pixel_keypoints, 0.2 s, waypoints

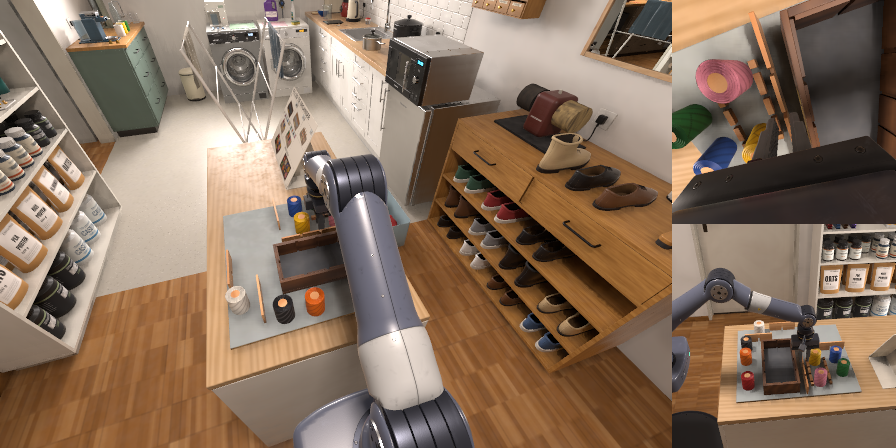R -52 -4 942, -1 72 70, 30 67 -68, 19. Base. Camera 749, 0 -71 -70

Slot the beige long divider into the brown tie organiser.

R482460510 B500500500
